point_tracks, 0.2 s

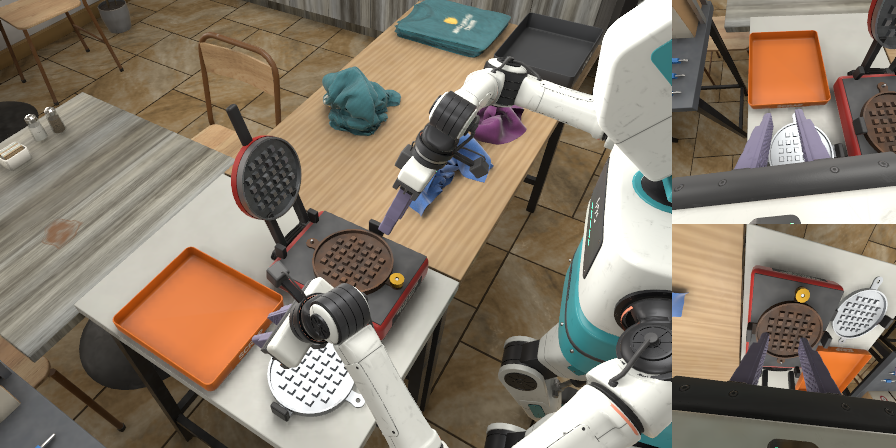R 110 -9 1038, -30 64 71, -48 54 -69, 47. L -114 178 896, -46 25 85, 50 -72 48, 36. Base. Camera 1770, -4 -67 -74
0: (416.7, 174.9, 0.953)
1: (398.3, 209.3, 1.061)
2: (384.4, 227.5, 1.015)
10: (295.7, 322.5, 0.794)
11: (276.6, 315.8, 0.909)
12: (258.0, 342.7, 0.882)
base: (0.000, 0.000, 0.000)

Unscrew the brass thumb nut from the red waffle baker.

0: (403.6, 198.3, 0.946)
1: (398.6, 231.0, 1.055)
2: (382.9, 252.1, 1.015)
10: (287.0, 323.6, 0.798)
11: (265.1, 325.4, 0.909)
12: (248.6, 352.9, 0.877)
